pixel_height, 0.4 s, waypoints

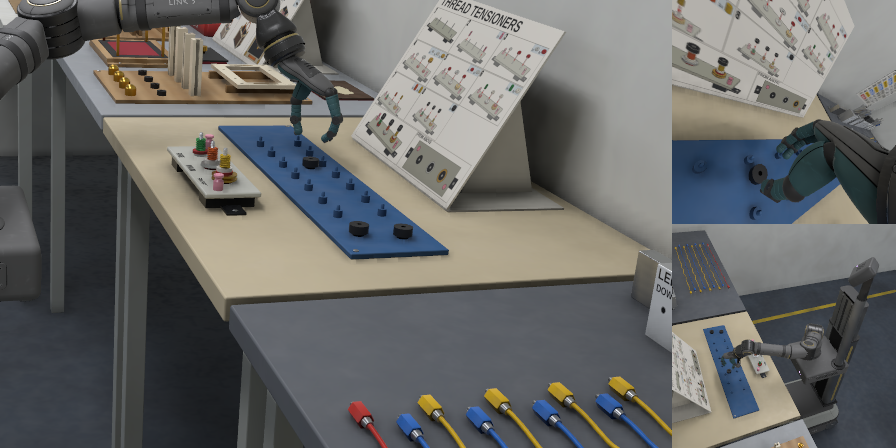R -2 403 1689, 0 100 0, 88 0 -48, 38, tips 13 14 104, 20 64 106, 6 65 105. Base. Camera 470, 3 31 95, 100 -8 0

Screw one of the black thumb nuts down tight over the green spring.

R310156026500500500501t500501500i500499500m500499500 B500500500
